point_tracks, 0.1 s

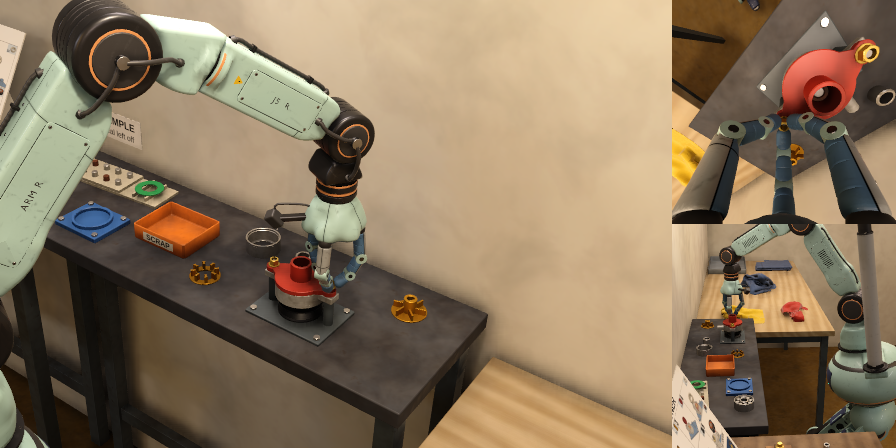R -8 84 1309, -6 85 52, 32 -48 82, 8, tips 0 -12 146, 10 6 146, -10 6 146. Base. Camera 855, 5 -85 -53
0: (334.0, 210.8, 1.246)
1: (326.6, 283.2, 1.298)
2: (332.5, 273.4, 1.321)
3: (0.000, -0.012, 0.146)
4: (0.010, 0.006, 0.146)
5: (-0.010, 0.006, 0.146)
base: (0.000, 0.000, 0.000)

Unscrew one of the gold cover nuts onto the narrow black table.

0: (333.8, 209.7, 1.245)
1: (330.6, 281.0, 1.300)
2: (328.6, 273.5, 1.316)
3: (0.000, -0.003, 0.142)
4: (-0.002, -0.002, 0.139)
5: (0.003, -0.001, 0.139)
